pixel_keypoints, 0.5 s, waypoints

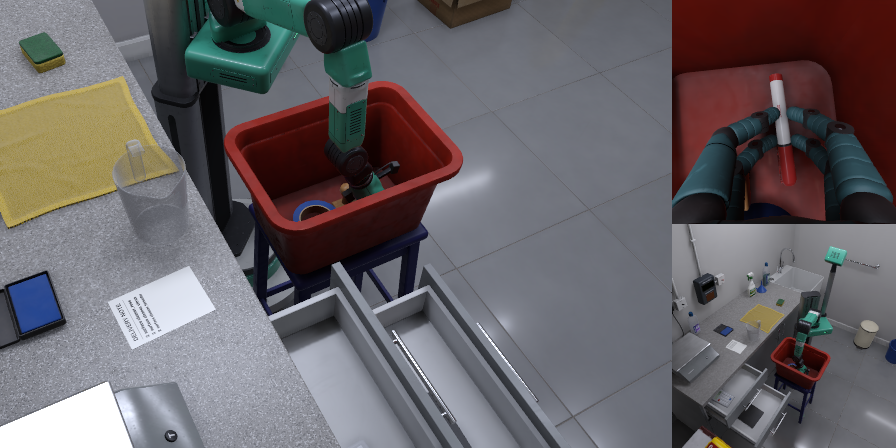R 106 -32 1681, 34 46 82, 41 72 -57, 6, tips 18 -11 147, 18 11 147, -18 16 147, -18 -16 147. Camera 1911, 5 -64 -77

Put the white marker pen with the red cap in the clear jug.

R528442501541475500544483502t500508497i500488496m500490497r500510497
